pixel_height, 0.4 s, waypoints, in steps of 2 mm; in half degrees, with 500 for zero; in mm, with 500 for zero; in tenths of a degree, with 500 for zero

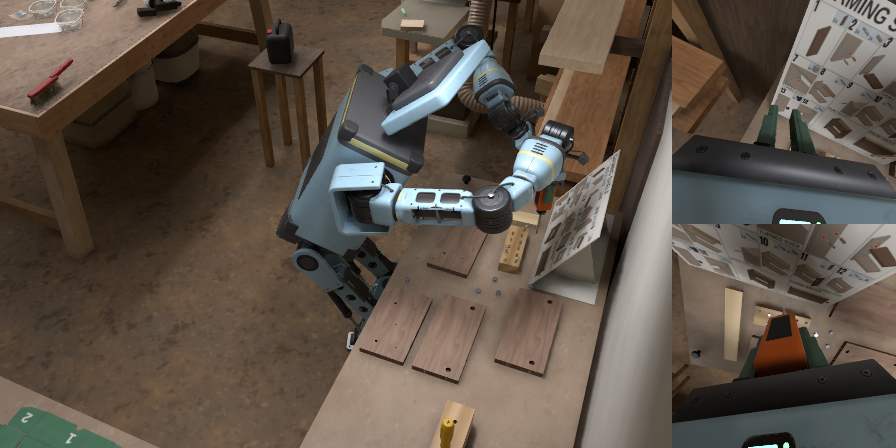R 545 1277 1479, 0 100 0, 10 0 -100, 42. L 604 1318 1715, 70 70 -12, -17 0 -99, 18. Base. Camera 2312, -3 68 73, 100 5 0

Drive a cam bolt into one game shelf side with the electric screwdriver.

R522209518500501499490 L543155497 B500500500
